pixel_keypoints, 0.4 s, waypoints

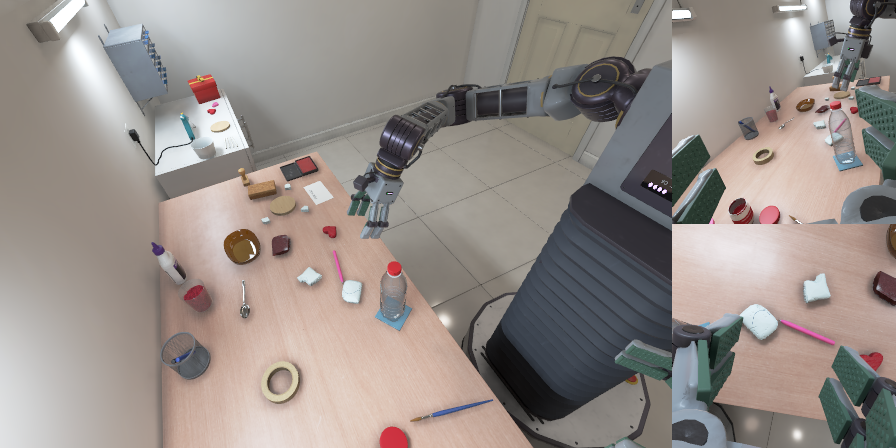R 70 -6 784, -30 76 58, -33 -65 68, 77. L 339 205 373, -80 -31 51, 57 -63 52, 112. Camera 1546, -10 -69 -72

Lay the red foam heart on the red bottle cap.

R515425660502491660499455655 L895853501785683501774835500
